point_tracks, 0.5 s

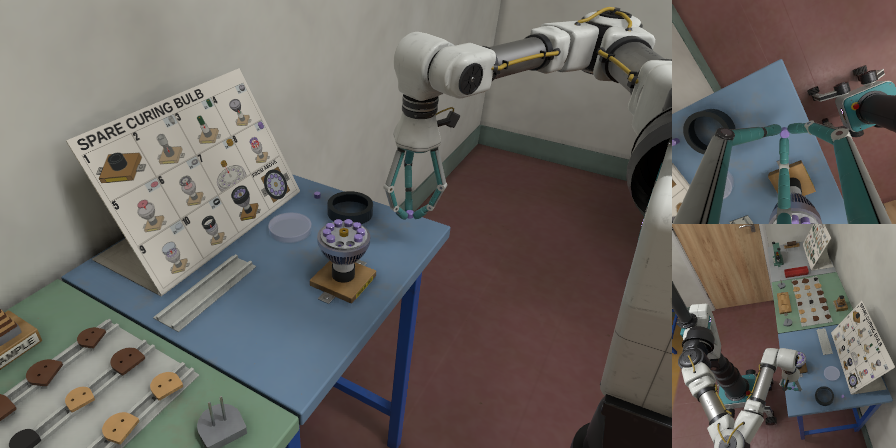R 141 -24 1013, 0 81 58, 5 58 -81, 12, tips 0 -11 199, 11 6 199, -11 7 199. Base. Camera 644, 0 -82 -57
0: (414.1, 154.6, 0.943)
1: (407.6, 205.6, 1.026)
2: (410.2, 215.0, 1.000)
3: (0.000, -0.011, 0.199)
4: (0.011, 0.006, 0.199)
5: (-0.011, 0.007, 0.199)
base: (0.000, 0.000, 0.000)

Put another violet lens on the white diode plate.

0: (364.3, 151.3, 0.833)
1: (362.5, 209.6, 0.913)
2: (363.5, 216.5, 0.897)
3: (0.000, -0.008, 0.198)
4: (0.008, 0.004, 0.198)
5: (-0.007, 0.004, 0.198)
